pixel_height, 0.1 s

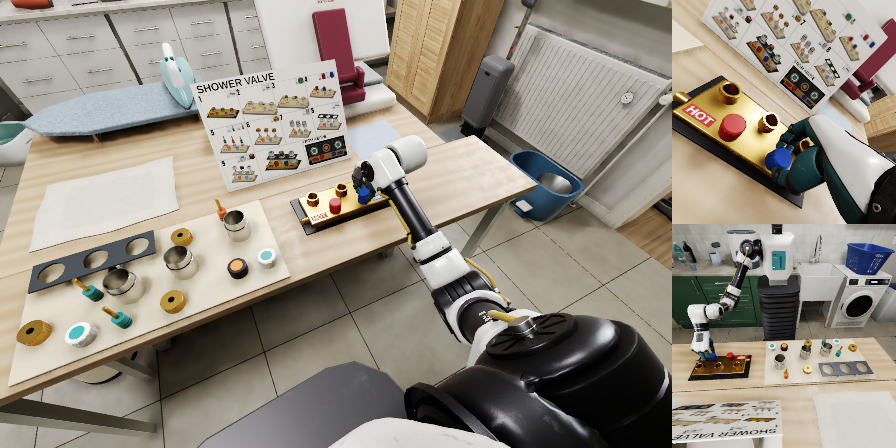R 91 572 575, 0 100 -1, -46 0 89, 24, tips 14 27 124, 24 66 125, 7 66 125, -10 41 58, -21 40 53. Base. Camera 630, 1 78 63, 100 -2 0

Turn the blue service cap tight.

R363192058500558499485t503519494i498489497m499488496r500500499l500500499 B500500500
